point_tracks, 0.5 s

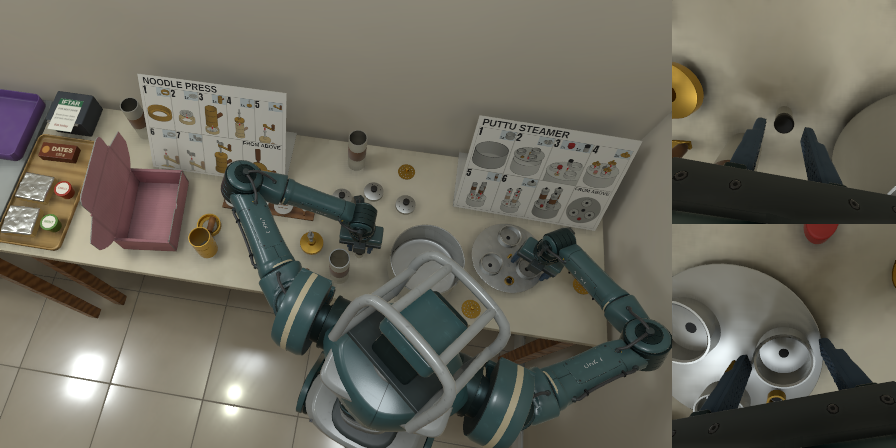R 545 123 1424, 0 37 93, 80 55 -22, 79. L 67 67 1415, 1 39 92, 99 14 -7, 42. Base. Camera 1395, 0 -38 -93
0: (544.3, 253.1, 1.312)
1: (512.5, 256.7, 1.435)
2: (543.6, 276.8, 1.413)
10: (360.7, 230.8, 1.304)
11: (369.9, 248.3, 1.413)
12: (348.2, 245.1, 1.417)
base: (0.000, 0.000, 0.000)

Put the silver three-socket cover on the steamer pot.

0: (544.3, 253.1, 1.312)
1: (512.5, 256.7, 1.434)
2: (543.6, 276.8, 1.412)
10: (360.4, 234.2, 1.328)
11: (369.5, 251.1, 1.437)
12: (348.2, 248.0, 1.441)
